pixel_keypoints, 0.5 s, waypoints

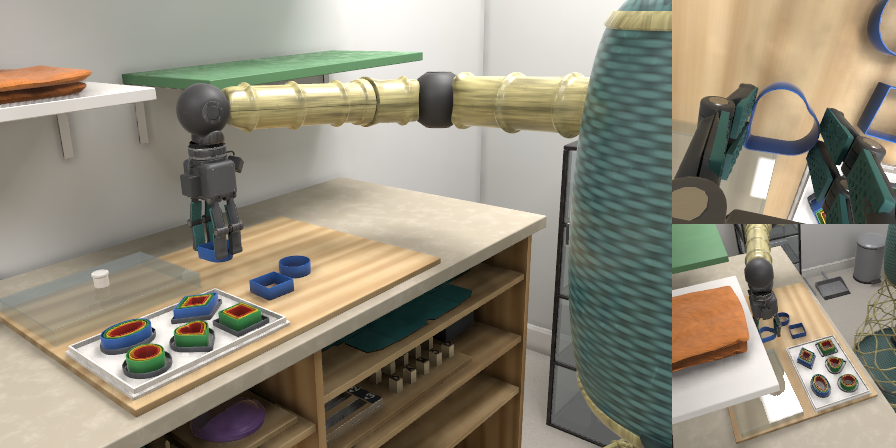R -208 32 1175, 4 95 31, 70 19 -69, 54. Camera 469, -4 -95 -31

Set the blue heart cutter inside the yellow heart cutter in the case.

R366442440354547424394547460
